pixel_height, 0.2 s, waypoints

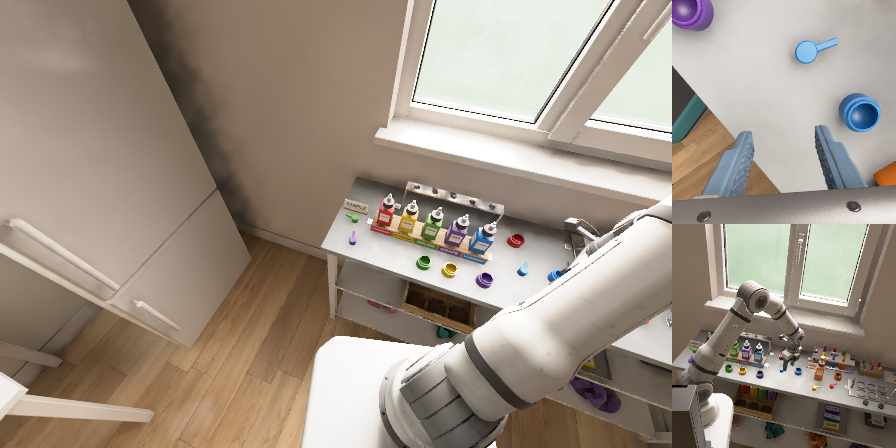R 598 643 322, -4 100 5, 79 1 61, 50. Base. Camera 750, 0 79 62, 100 0 0

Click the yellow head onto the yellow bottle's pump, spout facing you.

R581291088498477498500 B500500500
